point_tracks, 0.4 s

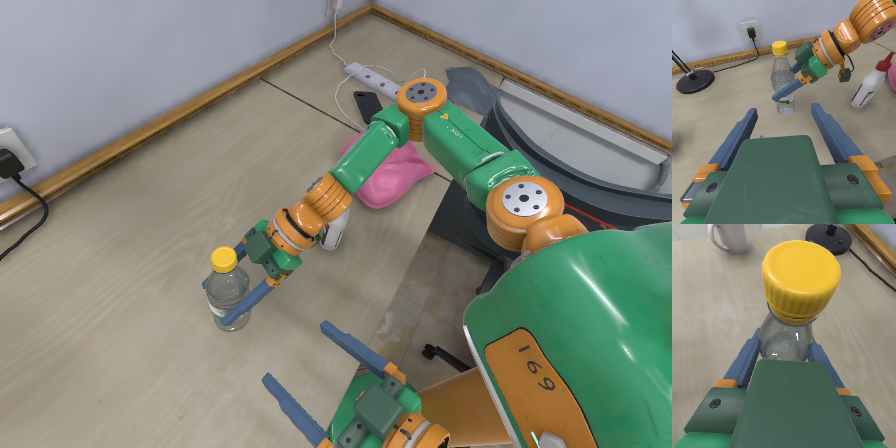R -177 115 497, -72 67 17, -57 -72 39, 57. L -39 159 389, -71 -33 62, 69 -50 53, 80. Camera 596, 20 -58 -79
0: (273.6, 247.1, 0.476)
1: (230.6, 319.4, 0.482)
2: (208.9, 278.5, 0.512)
10: (382.4, 427.7, 0.314)
11: (331.1, 327.7, 0.415)
12: (268.7, 387.4, 0.362)

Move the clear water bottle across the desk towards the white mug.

0: (274.2, 248.6, 0.479)
1: (230.7, 318.9, 0.487)
2: (210.6, 280.9, 0.515)
10: (383.0, 428.0, 0.314)
11: (331.5, 327.8, 0.415)
12: (269.1, 387.5, 0.362)
